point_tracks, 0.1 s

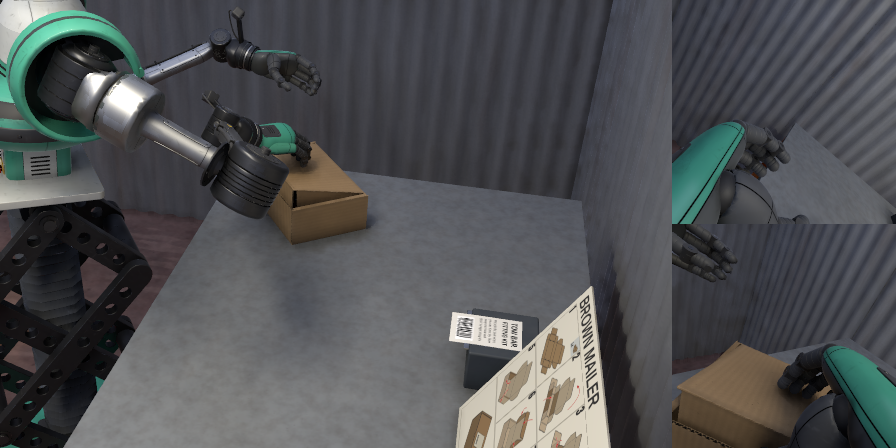R -114 -132 1795, 8 54 84, 87 -45 21, 62, tips 15 5 124, 21 80 125, 4 84 125, -12 85 121, -28 78 109. L -76 -310 1912, 48 68 -55, -86 24 -45, 55, tips 15 -12 124, 21 -82 125, 4 -82 125, -13 -82 122, -28 -84 110. Base. Camera 1727, 4 -85 -53
0: (271.7, 122.3, 1.694)
1: (262.2, 167.7, 1.786)
2: (297.2, 150.7, 1.803)
3: (0.015, 0.005, 0.124)
4: (0.021, 0.080, 0.125)
5: (0.004, 0.084, 0.125)
6: (-0.012, 0.085, 0.121)
7: (-0.028, 0.078, 0.109)
10: (276.6, 51.3, 1.978)
11: (285.4, 85.3, 1.895)
12: (315.1, 79.7, 1.929)
13: (0.015, -0.012, 0.124)
14: (0.021, -0.082, 0.125)
15: (0.004, -0.082, 0.125)
16: (-0.013, -0.082, 0.122)
17: (-0.028, -0.084, 0.110)
base: (0.000, 0.000, 0.000)

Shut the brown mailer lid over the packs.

0: (277.3, 122.5, 1.698)
1: (256.8, 168.1, 1.778)
2: (291.3, 158.8, 1.804)
3: (0.015, 0.009, 0.124)
4: (0.021, 0.081, 0.125)
5: (0.004, 0.081, 0.125)
6: (-0.012, 0.084, 0.122)
7: (-0.027, 0.078, 0.109)
10: (276.9, 51.5, 1.979)
11: (285.7, 85.5, 1.896)
12: (315.5, 80.0, 1.929)
